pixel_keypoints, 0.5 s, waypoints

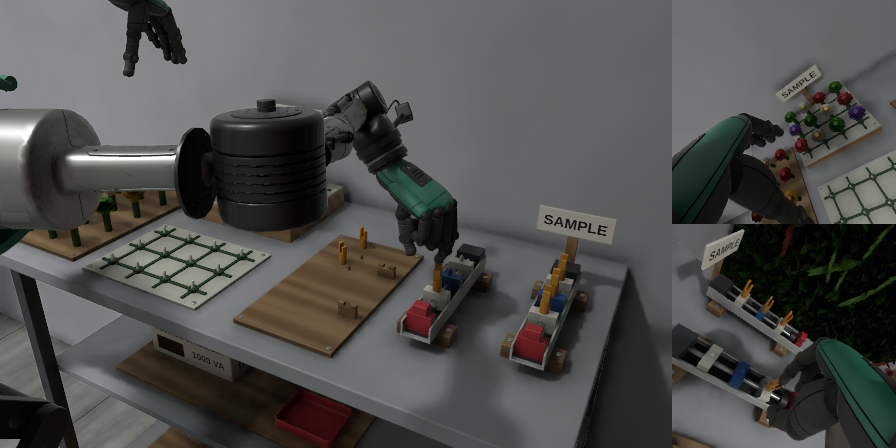R 127 39 848, 1 90 43, 83 23 -50, 16, tips 15 25 124, 15 68 125, 7 44 74, -10 40 66, -22 39 60. L -292 -261 966, 1 90 43, -45 39 -80, 96, tips 15 12 123, 21 -106 124, 4 -106 125, -13 -107 122, -28 -104 102. Base. Camera 514, -1 -90 -43

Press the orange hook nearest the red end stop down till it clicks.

R591433505574546505600556502t500500500i499504500m500500500r500500500l500501500 L310143500295268500344250500 B500500500
